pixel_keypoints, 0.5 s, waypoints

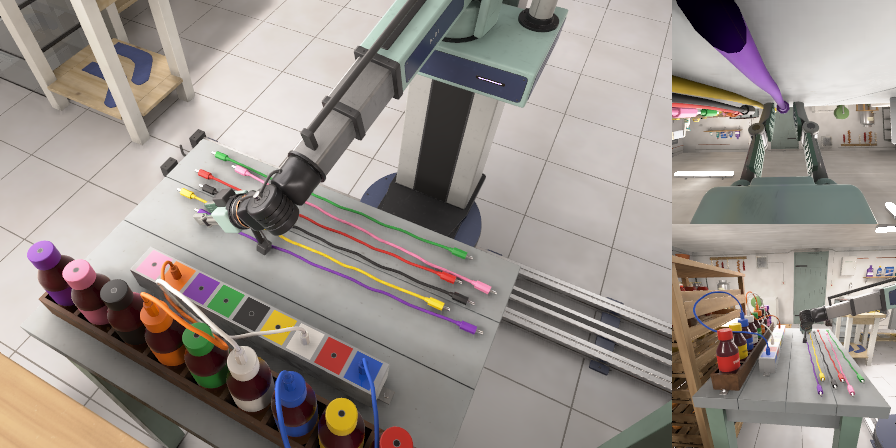R -271 -23 1078, -70 1 71, -52 68 -52, 24. Base. Camera 1666, -1 -60 -80

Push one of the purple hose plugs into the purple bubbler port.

R403480499374478494368487506 B500500500
